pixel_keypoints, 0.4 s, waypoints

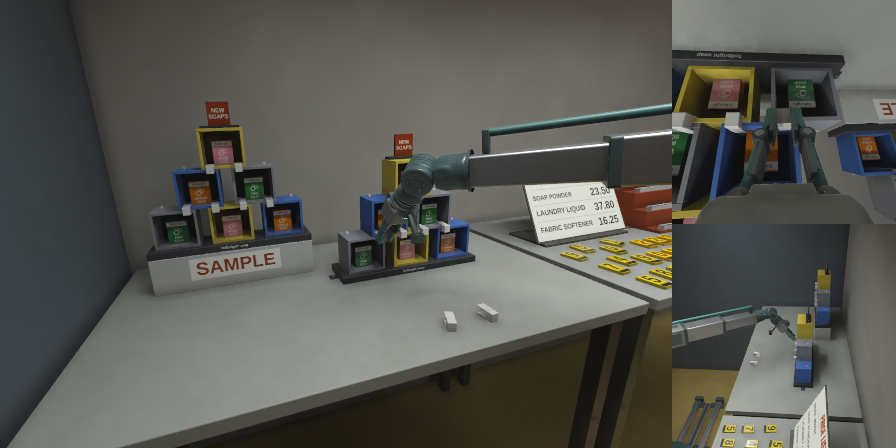R 131 33 853, -22 61 76, -92 13 -37, 17. Base. Camera 400, -4 -96 -27

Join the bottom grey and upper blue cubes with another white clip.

R550476494548518495537519507 B500500500
